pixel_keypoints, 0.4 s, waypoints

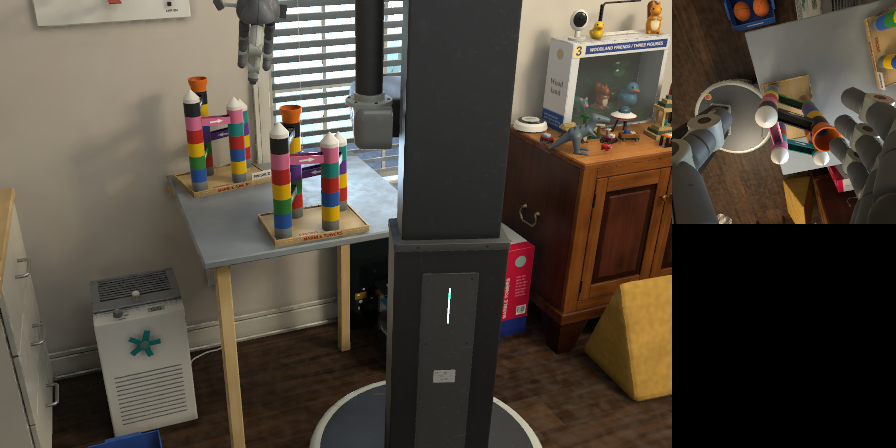R -194 -372 1654, -12 90 43, -9 -44 89, 109, tips 0 -67 176, 30 65 178, 0 65 178, -30 65 178. Base. Camera 1526, -1 -91 -42

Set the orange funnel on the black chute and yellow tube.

R421188499416276497417256501t500500500i500500500m500501500r500500500 B500500500
